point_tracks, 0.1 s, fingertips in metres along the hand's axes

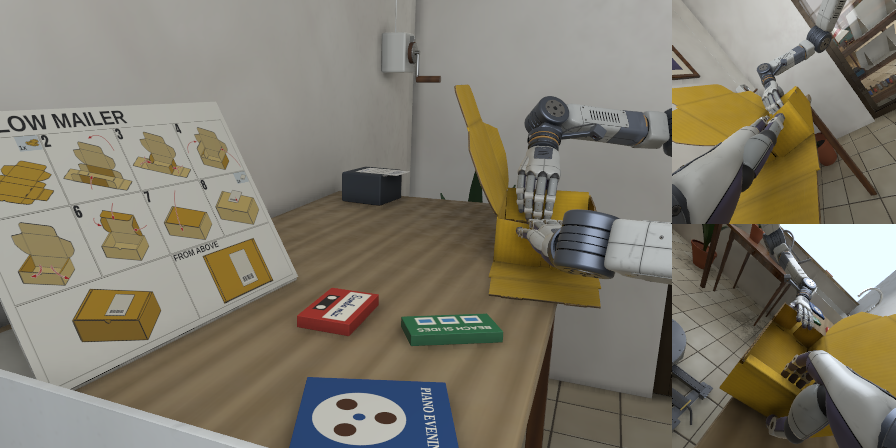R 412 -18 1167, -5 99 13, -34 10 -93, 55, tips 15 15 124, 21 85 125, 4 85 124, -13 84 121, -27 79 109. L 342 88 910, 7 70 71, -12 71 -69, 30, tips 55 -104 74, 25 -144 95, 4 -153 102, -18 -147 95, -40 -121 88. Base. Camera 1079, 0 -97 -24
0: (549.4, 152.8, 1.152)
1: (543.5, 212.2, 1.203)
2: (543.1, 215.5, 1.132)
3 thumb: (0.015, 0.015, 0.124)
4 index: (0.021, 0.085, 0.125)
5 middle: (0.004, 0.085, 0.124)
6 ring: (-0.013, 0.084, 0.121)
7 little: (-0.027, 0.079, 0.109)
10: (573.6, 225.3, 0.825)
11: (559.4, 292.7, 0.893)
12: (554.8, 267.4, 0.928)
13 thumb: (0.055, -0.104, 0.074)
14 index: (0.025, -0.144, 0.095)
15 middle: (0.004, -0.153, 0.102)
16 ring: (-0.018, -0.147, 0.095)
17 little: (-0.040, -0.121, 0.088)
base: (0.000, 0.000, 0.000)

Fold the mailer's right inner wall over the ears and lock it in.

0: (547.9, 161.3, 1.159)
1: (543.4, 219.8, 1.205)
2: (542.9, 223.8, 1.149)
4 index: (0.021, 0.078, 0.125)
5 middle: (0.004, 0.080, 0.125)
6 ring: (-0.013, 0.084, 0.122)
10: (572.0, 231.2, 0.832)
11: (559.0, 298.8, 0.897)
12: (554.6, 275.3, 0.931)
14 index: (0.028, -0.140, 0.100)
16 ring: (-0.019, -0.140, 0.103)
17 little: (-0.040, -0.123, 0.085)
